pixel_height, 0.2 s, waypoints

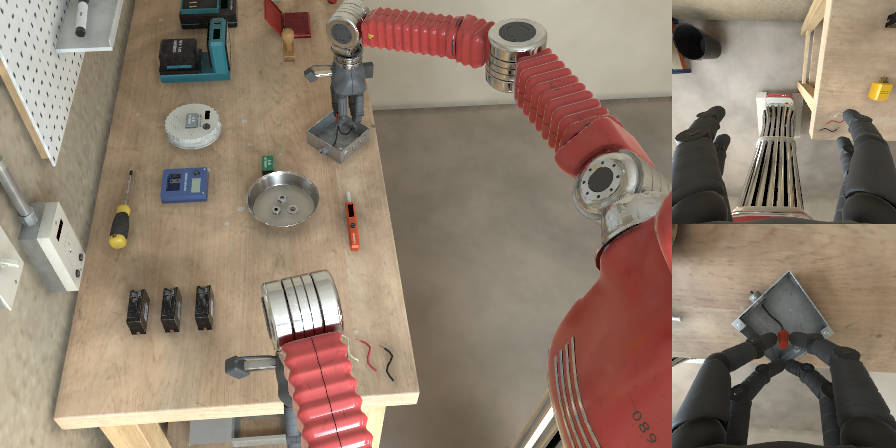R 32 978 1081, 0 100 0, -19 0 98, 12, tips 19 -14 144, 18 14 145, -18 8 146, -18 -7 146. L -29 806 340, 0 100 0, -8 0 100, 126, tips 18 74 147, 18 -74 147, -18 -74 147, -18 74 147. Camera 1055, 1 78 62, 100 -1 0

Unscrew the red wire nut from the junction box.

R345117076500552500514t500492502i500506501m500510501r500490501 L307403249
